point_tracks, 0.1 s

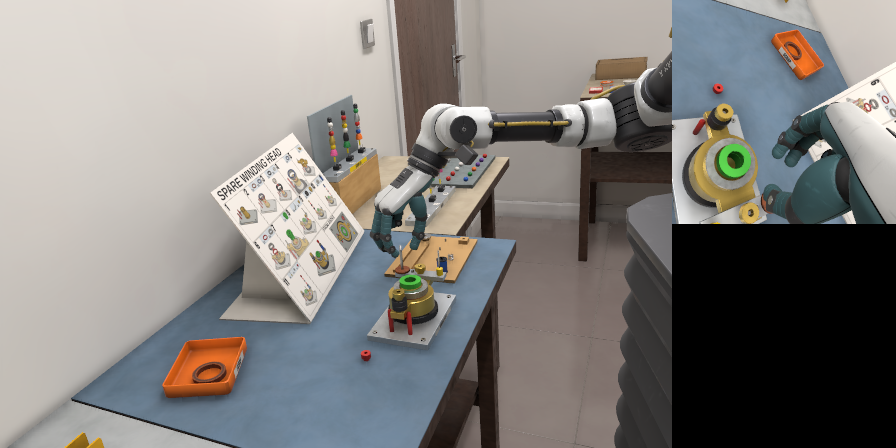R 122 39 1040, 13 92 37, -94 24 -26, 25, tips 16 29 123, 23 69 125, 6 69 124, -10 40 65, -21 39 59. Base. Camera 567, -13 -92 -37
0: (397.0, 181.3, 0.996)
1: (414.5, 241.7, 1.046)
2: (391.6, 248.0, 1.035)
3: (0.016, 0.029, 0.123)
4: (0.023, 0.069, 0.125)
5: (0.006, 0.069, 0.124)
6: (-0.010, 0.040, 0.065)
7: (-0.021, 0.039, 0.059)
base: (0.000, 0.000, 0.000)

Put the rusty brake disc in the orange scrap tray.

0: (394.3, 175.3, 1.012)
1: (410.2, 233.8, 1.070)
2: (389.8, 243.2, 1.042)
3: (0.015, 0.022, 0.125)
4: (0.023, 0.070, 0.126)
5: (0.006, 0.070, 0.126)
6: (-0.010, 0.040, 0.066)
